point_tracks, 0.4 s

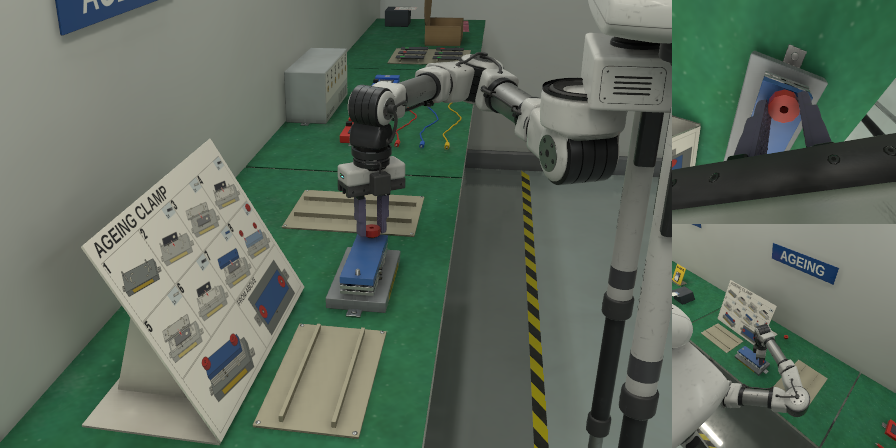R 64 5 1439, 2 92 40, 92 -17 35, 30. Base. Camera 657, -2 -92 -40
0: (370.5, 162.9, 1.391)
1: (358.0, 228.4, 1.431)
2: (383.0, 223.6, 1.448)
base: (0.000, 0.000, 0.000)

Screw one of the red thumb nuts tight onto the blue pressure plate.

0: (370.9, 163.5, 1.391)
1: (361.6, 224.5, 1.449)
2: (380.3, 228.8, 1.430)
